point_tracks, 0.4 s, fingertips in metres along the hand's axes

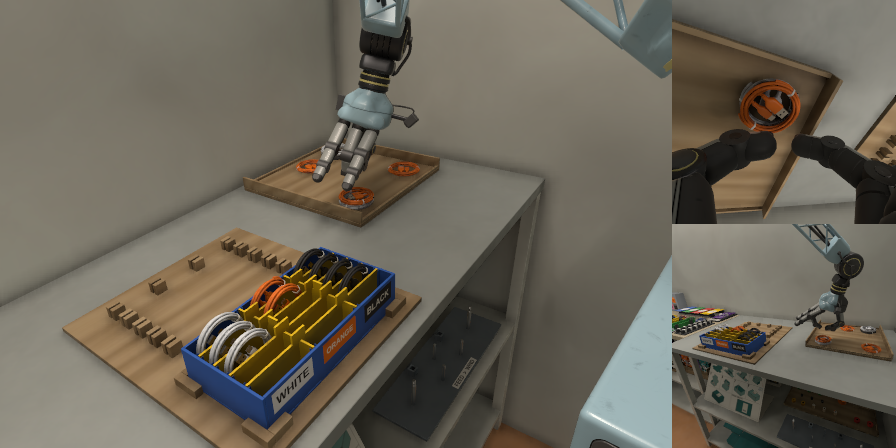R 35 -103 1004, -21 91 35, -35 26 -90, 13, tips 0 -19 158, 30 124 157, 0 17 160, -30 122 159. Base. Camera 1339, -5 -87 -49
0: (365.0, 116.7, 0.962)
1: (354.2, 172.2, 1.019)
2: (349.1, 174.9, 0.989)
3 thumb: (0.000, -0.019, 0.158)
4 index: (0.030, 0.124, 0.157)
5 middle: (0.000, 0.017, 0.160)
6 ring: (-0.030, 0.122, 0.159)
base: (0.000, 0.000, 0.000)

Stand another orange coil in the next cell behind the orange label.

0: (368.3, 114.7, 0.997)
1: (357.3, 168.5, 1.053)
2: (354.9, 171.6, 1.022)
6 ring: (-0.030, 0.125, 0.156)
